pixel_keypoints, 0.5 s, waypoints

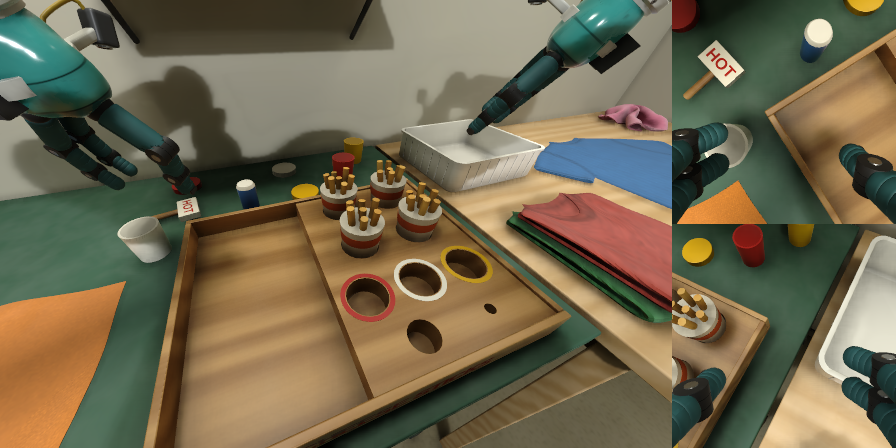R 228 -161 351, -41 43 81, 65 -49 58, 79, tips 0 -49 146, 12 48 147, -12 48 147. L -217 -54 274, 8 53 84, 97 17 -20, 75, tips 0 47 146, 12 -46 146, -12 -45 146. Base. Head -20 40. Camera 271, 0 -76 -64

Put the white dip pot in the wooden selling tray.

R754206499641351495659327503t500501500i500500500m500500500 L148325613300479553242457565t500500500i500500500m500500500 B500500500
